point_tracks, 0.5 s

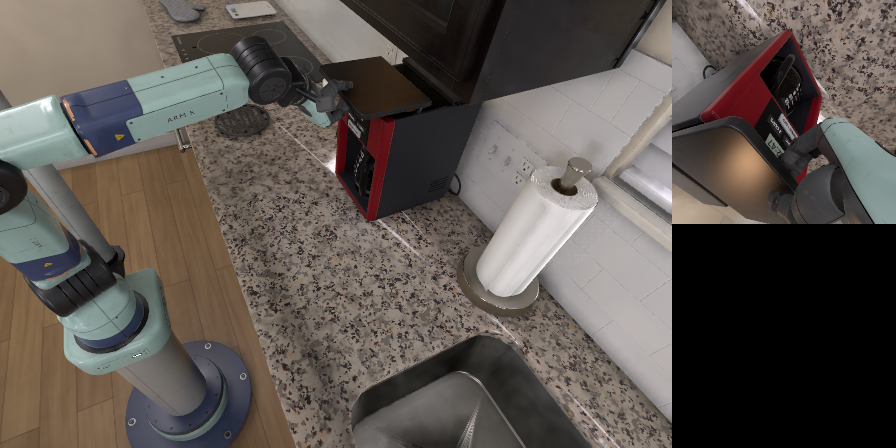R 24 -267 740, 65 -56 52, -6 64 76, 10, tips 14 33 124, 21 58 125, 6 58 125, -10 43 56, -22 42 51. Camera 719, 5 -65 -76
0: (306.3, 116.1, 0.678)
1: (347.5, 85.4, 0.729)
2: (346.3, 98.9, 0.752)
3: (0.014, 0.033, 0.124)
4: (0.021, 0.058, 0.125)
5: (0.006, 0.058, 0.125)
6: (-0.010, 0.043, 0.056)
7: (-0.022, 0.042, 0.051)

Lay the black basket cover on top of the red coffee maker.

0: (307.3, 120.6, 0.688)
1: (348.1, 93.2, 0.744)
2: (347.3, 102.1, 0.759)
3: (0.016, 0.064, 0.109)
4: (0.020, 0.040, 0.117)
5: (0.005, 0.043, 0.117)
6: (-0.010, 0.043, 0.055)
7: (-0.022, 0.042, 0.050)
